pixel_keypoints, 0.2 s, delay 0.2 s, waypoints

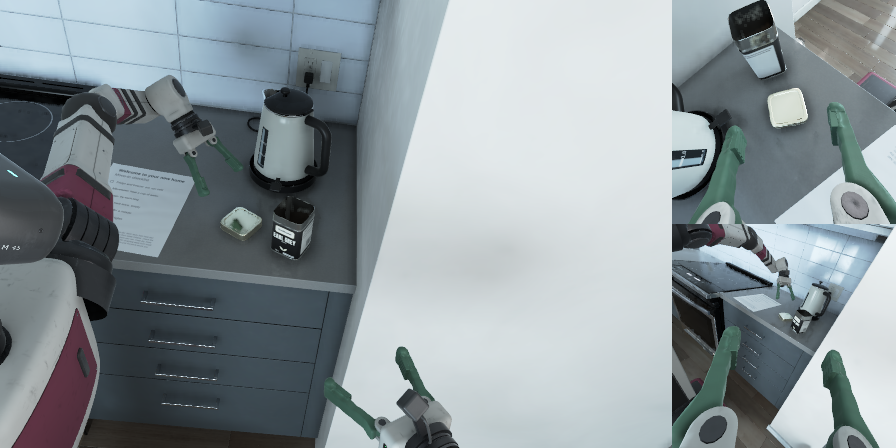R 44 203 717, -50 -49 72, 87 -25 43, 100. L -259 -103 1188, 47 83 30, -52 54 -66, 100. Camera 1807, 13 -71 -69

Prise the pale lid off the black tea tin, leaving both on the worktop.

R585825500493746501567698501 L354359499365449499402410499
